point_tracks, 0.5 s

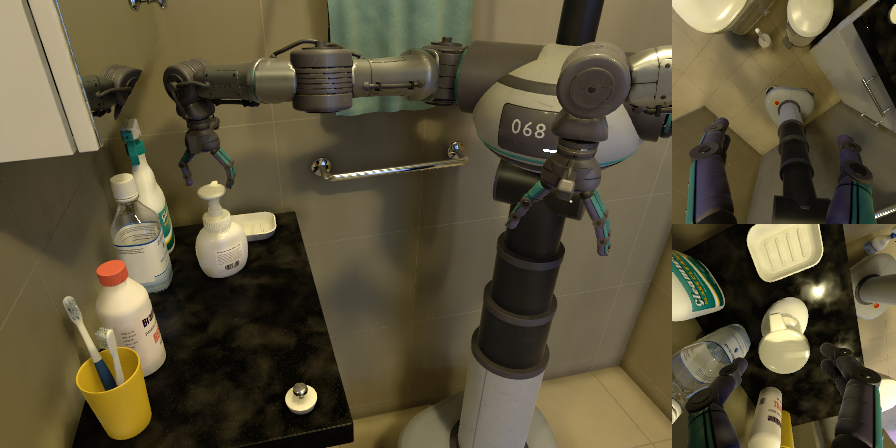R -219 -75 842, 3 85 52, 100 1 -9, 60, tips 0 -36 96, 8 35 97, -8 35 97. L 250 9 552, 4 85 52, -84 -26 48, 83, tips 0 50 96, 8 -49 97, -8 -49 97. Camera 555, -4 -85 -52
0: (196.0, 112.5, 0.779)
1: (186.2, 179.7, 0.845)
2: (231.2, 180.0, 0.839)
3: (0.000, -0.036, 0.096)
4: (0.008, 0.035, 0.097)
5: (-0.008, 0.035, 0.097)
10: (579.6, 130.5, 0.489)
11: (509.8, 219.6, 0.577)
12: (606.1, 243.9, 0.527)
13: (0.000, 0.050, 0.096)
14: (0.008, -0.049, 0.097)
15: (-0.008, -0.049, 0.097)

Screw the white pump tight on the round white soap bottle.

0: (200.2, 134.4, 0.799)
1: (189.5, 204.2, 0.847)
2: (234.2, 193.2, 0.876)
10: (579.6, 130.6, 0.489)
11: (509.7, 219.7, 0.577)
12: (606.0, 244.1, 0.527)
